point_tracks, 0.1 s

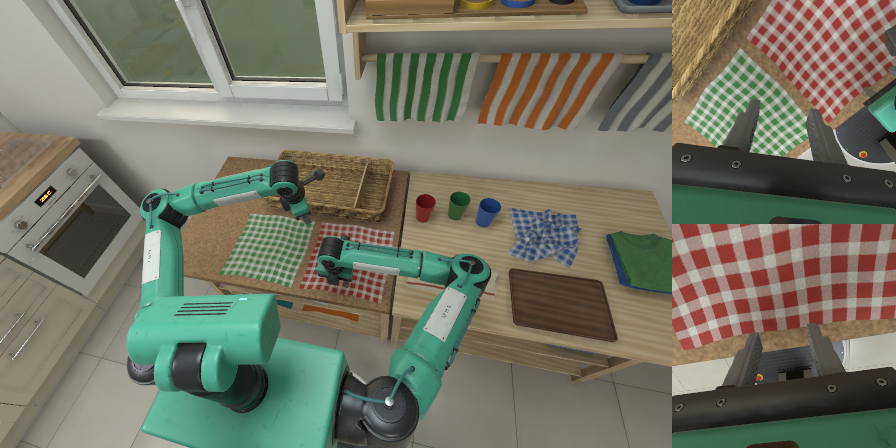R 9 202 1069, 11 58 81, 97 13 -22, 48. L -100 -34 994, 16 41 90, 35 83 -44, 49. Base. Camera 1038, -11 -58 -80
0: (333.8, 265.1, 0.972)
1: (328.1, 280.0, 1.076)
2: (347.3, 283.3, 1.061)
10: (293.4, 193.9, 0.886)
11: (307.2, 221.3, 0.979)
12: (300.5, 203.8, 1.009)
base: (0.000, 0.000, 0.000)

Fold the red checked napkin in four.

0: (333.9, 265.6, 0.974)
1: (328.2, 280.3, 1.078)
2: (347.4, 283.7, 1.063)
10: (299.4, 194.3, 0.902)
11: (310.9, 222.1, 0.994)
12: (307.3, 203.9, 1.025)
